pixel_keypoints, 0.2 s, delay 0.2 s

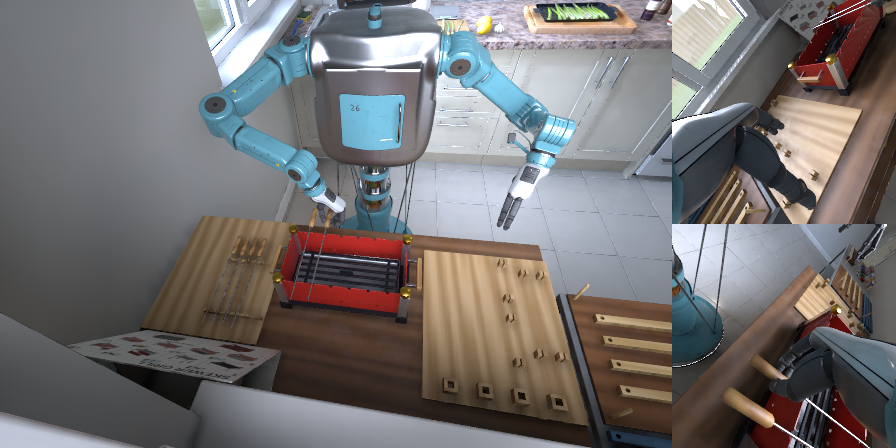R -23 -11 1031, -18 62 76, 96 29 0, 10, tips 15 34 124, 21 58 125, 4 59 125. L 473 -39 908, 8 64 76, 56 -66 50, 96, tips 15 13 123, 21 -104 125, 4 -106 125. Base. Camera 921, -8 -64 -76

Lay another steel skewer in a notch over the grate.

R498454503489493503495495503t503523491i499486494m501492496 L686428500t500500500i501498499m501500499 B500500500
